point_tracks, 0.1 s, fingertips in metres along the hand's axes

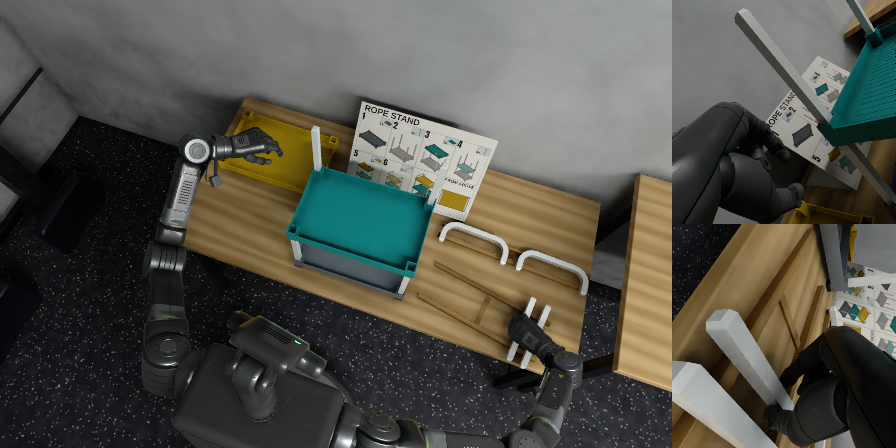R 545 303 1408, 31 -14 94, -86 -47 22, 5, tips 15 30 124, 16 58 125, 6 43 74, -10 40 66, -21 39 59. L -173 -184 1324, 48 20 85, -82 44 36, 12, tips 15 -28 124, 15 -66 125, 6 -44 74, -10 -40 66, -22 -39 60. Base. Camera 1437, 0 -41 -91
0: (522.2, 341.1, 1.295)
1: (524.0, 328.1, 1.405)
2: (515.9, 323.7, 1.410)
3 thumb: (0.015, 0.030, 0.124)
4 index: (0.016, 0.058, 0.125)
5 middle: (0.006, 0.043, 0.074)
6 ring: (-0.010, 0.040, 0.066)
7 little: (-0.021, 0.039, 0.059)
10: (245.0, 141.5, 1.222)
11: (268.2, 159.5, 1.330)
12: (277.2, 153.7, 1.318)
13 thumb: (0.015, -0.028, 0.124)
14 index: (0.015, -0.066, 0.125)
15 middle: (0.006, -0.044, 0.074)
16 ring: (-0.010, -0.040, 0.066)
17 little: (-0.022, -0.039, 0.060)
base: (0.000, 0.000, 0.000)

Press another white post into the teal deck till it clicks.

0: (524.7, 339.7, 1.277)
1: (525.6, 326.0, 1.387)
2: (519.1, 322.5, 1.392)
3 thumb: (0.016, 0.042, 0.121)
4 index: (0.018, 0.048, 0.122)
5 middle: (0.006, 0.043, 0.071)
6 ring: (-0.010, 0.040, 0.063)
7 little: (-0.021, 0.039, 0.057)
10: (244.9, 141.5, 1.221)
11: (268.2, 159.4, 1.330)
12: (277.1, 153.8, 1.318)
13 thumb: (0.015, -0.027, 0.124)
15 middle: (0.006, -0.043, 0.073)
17 little: (-0.021, -0.039, 0.060)
